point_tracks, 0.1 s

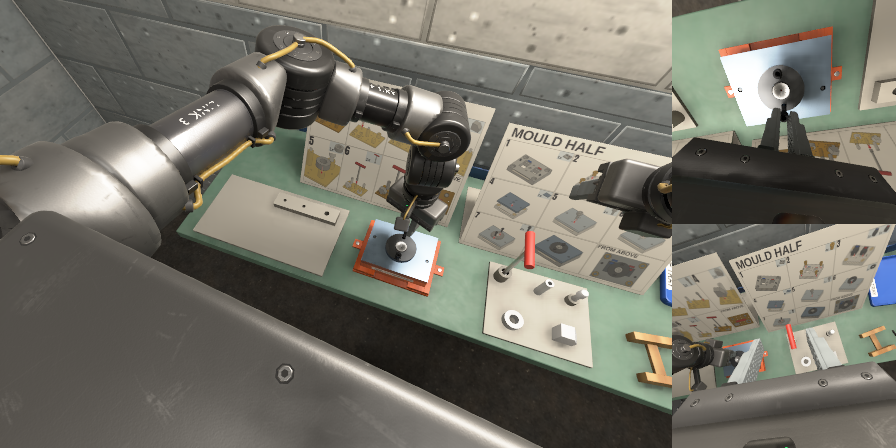R 374 -34 450, 21 -2 98, 93 31 -19, 60. L 160 9 731, 0 53 85, -72 -59 36, 12. Base. Head 25 58. Camera 729, 0 -53 -85
0: (675.7, 192.7, 0.333)
1: (574.3, 190.2, 0.458)
2: (637.1, 207.4, 0.443)
10: (417.8, 195.1, 0.629)
11: (400.7, 222.9, 0.737)
12: (412.0, 231.2, 0.725)
base: (0.000, 0.000, 0.000)
head: (0.432, 1.017)

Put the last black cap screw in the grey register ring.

0: (675.6, 192.7, 0.333)
1: (574.2, 190.2, 0.458)
2: (637.0, 207.4, 0.443)
10: (417.8, 195.0, 0.629)
11: (402.7, 224.3, 0.734)
12: (410.0, 229.6, 0.727)
head: (0.430, 1.017)
